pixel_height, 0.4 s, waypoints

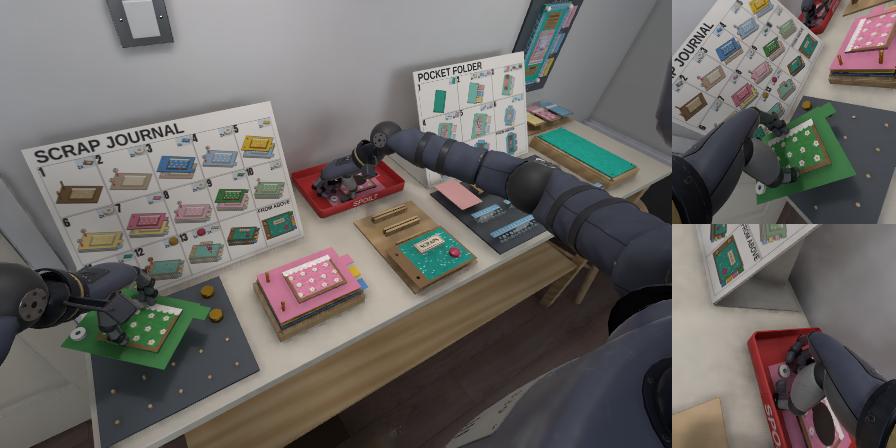R 29 596 707, 0 100 0, -97 0 25, 17, tips 17 25 107, 17 70 107, 6 44 75, -10 40 66, -22 39 59. L -283 504 301, 0 100 0, -8 0 -100, 57, tips 14 -11 125, 24 -81 126, 7 -85 125, -10 -43 56, -22 -41 51. Base. Camera 598, 4 69 72, 100 -6 0

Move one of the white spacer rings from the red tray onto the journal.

R333200003500500500492t501505499i500493500m500500499r500500499l501500501 L134316094500500500485t503470494i498515498m499515497r500500500l500500500 B500500500
